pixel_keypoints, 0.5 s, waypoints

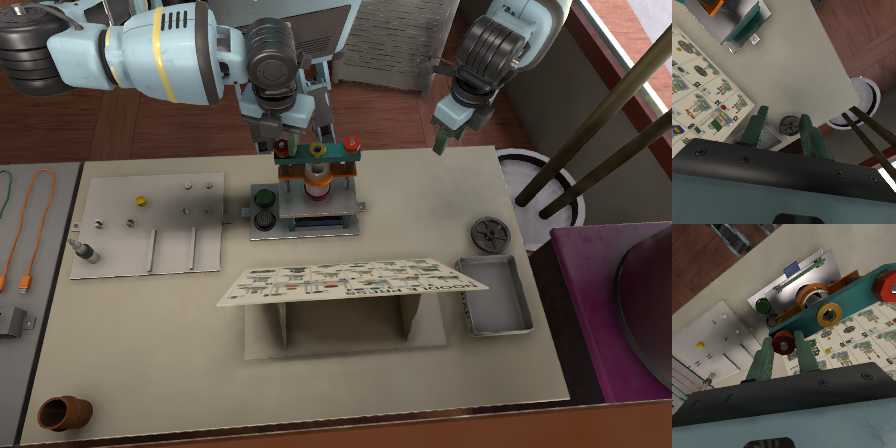R -100 -145 756, -4 44 90, 97 23 -7, 29. L 212 -158 770, -4 44 90, 73 -60 32, 44. Base. Camera 866, 4 -44 -90

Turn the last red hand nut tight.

R440313500441379500450385500 L632305500 B500500500
